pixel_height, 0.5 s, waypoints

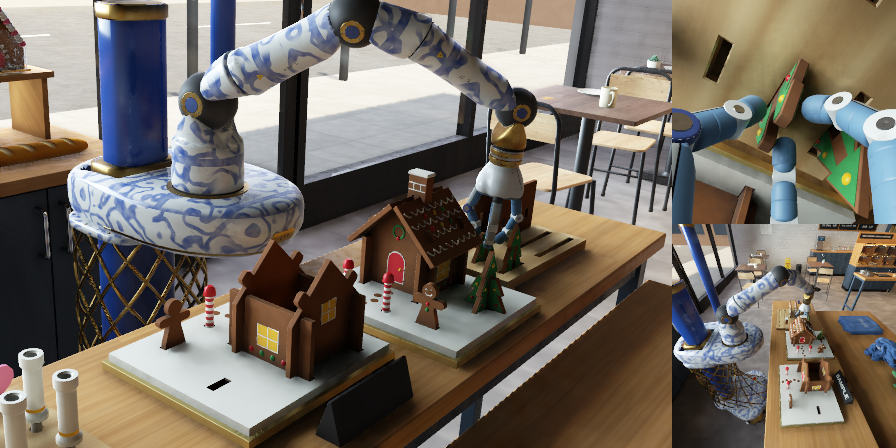R 318 508 1419, -6 100 6, 75 9 -65, 28, tips 0 -22 146, 19 11 146, -19 11 146. Base. Camera 573, 2 33 94, 100 -6 0

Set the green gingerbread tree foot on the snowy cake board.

R486246046500500500489t500507500i494497500m505497500 B500500500
